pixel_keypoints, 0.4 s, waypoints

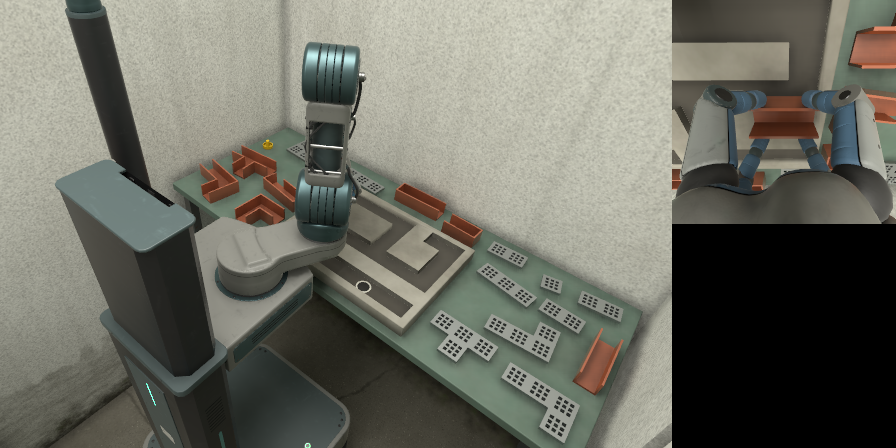R -16 -57 1228, -6 75 66, -7 -66 74, 69, tips 0 -44 157, 44 0 157, 0 44 157, -44 0 157. Base. Camera 857, 6 -75 -66

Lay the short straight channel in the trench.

R503430477501499482499472474t500505499i491500498m500491498r508500498 B500500500
